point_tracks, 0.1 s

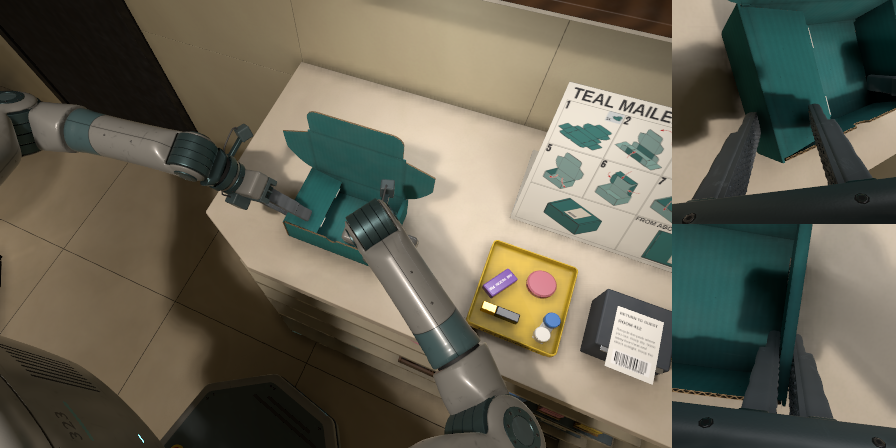R 106 60 982, 19 21 96, 91 33 -25, 9. L -85 -26 993, 63 35 69, 68 17 -71, 50. Base. Camera 934, -9 -44 -89
0: (380.2, 241.3, 0.867)
1: (379.3, 249.1, 0.986)
2: (392.4, 253.9, 0.978)
10: (252.0, 187.8, 0.911)
11: (305.5, 213.3, 0.968)
12: (284.8, 208.4, 1.018)
base: (0.000, 0.000, 0.000)

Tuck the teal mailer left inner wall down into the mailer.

0: (379.9, 241.3, 0.867)
1: (379.1, 249.1, 0.985)
2: (391.8, 253.8, 0.978)
10: (268.3, 193.9, 0.900)
11: (311.4, 217.4, 0.987)
12: (285.1, 209.3, 1.020)
